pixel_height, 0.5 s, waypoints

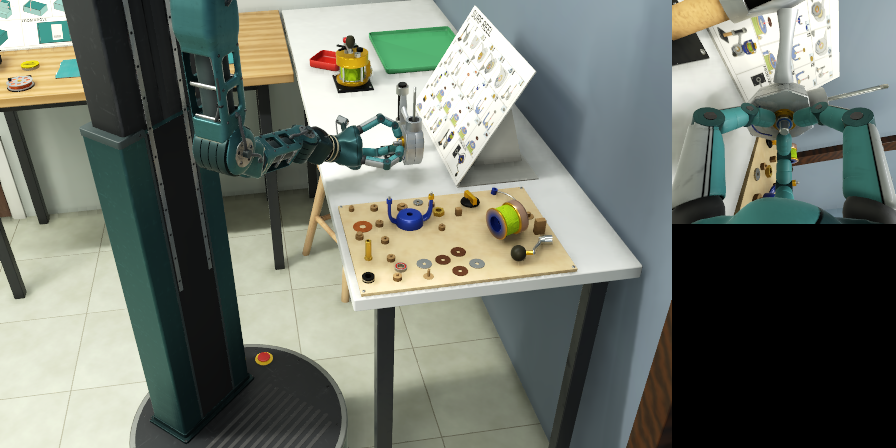R 122 789 1428, 99 0 14, 10 -71 -70, 23, tips 0 -20 138, 18 10 138, -16 9 138. Base. Camera 883, -2 57 82, 100 3 0

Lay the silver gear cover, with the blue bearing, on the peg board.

R397143094500500500482t500525478i469482466m529483470 B500500500
